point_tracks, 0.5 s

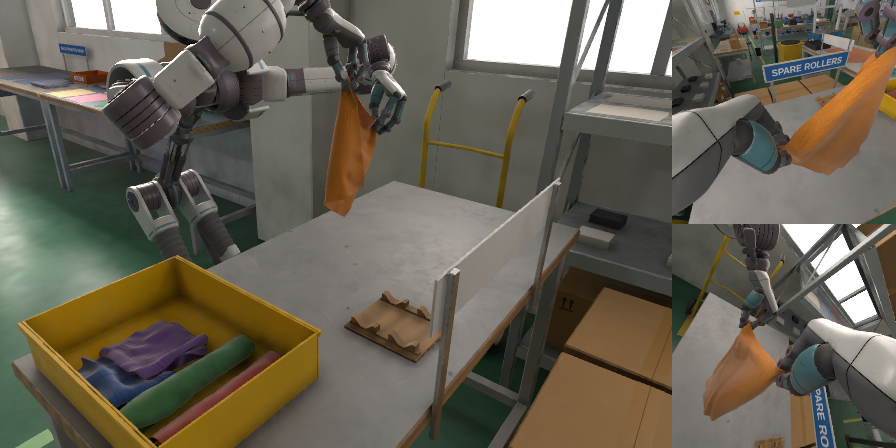R 32 -344 1181, 13 97 18, 87 -20 45, 0, tips 21 49 153, 32 61 155, 6 60 154. L 121 -277 1384, -31 95 8, -75 -29 60, 0, tips 20 -47 153, 31 -61 154, 6 -59 153. Base. Camera 1465, 1 -91 -42
0: (342.0, 30.3, 1.159)
1: (344.8, 82.1, 1.176)
2: (351.9, 81.6, 1.185)
3: (0.021, 0.049, 0.153)
4: (0.032, 0.061, 0.155)
5: (0.006, 0.060, 0.154)
10: (390.5, 85.1, 1.375)
11: (374.5, 125.4, 1.390)
12: (380.1, 126.6, 1.378)
13: (0.020, -0.047, 0.153)
14: (0.031, -0.061, 0.154)
15: (0.006, -0.059, 0.153)
base: (0.000, 0.000, 0.000)

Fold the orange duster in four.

0: (340.4, 37.8, 1.161)
1: (338.1, 89.8, 1.186)
2: (346.0, 89.6, 1.190)
3: (0.025, 0.077, 0.141)
4: (0.029, 0.042, 0.145)
5: (0.007, 0.053, 0.149)
10: (388.1, 79.9, 1.371)
11: (374.7, 121.5, 1.398)
12: (380.2, 122.6, 1.386)
13: (0.025, -0.077, 0.141)
14: (0.028, -0.041, 0.145)
15: (0.007, -0.051, 0.149)
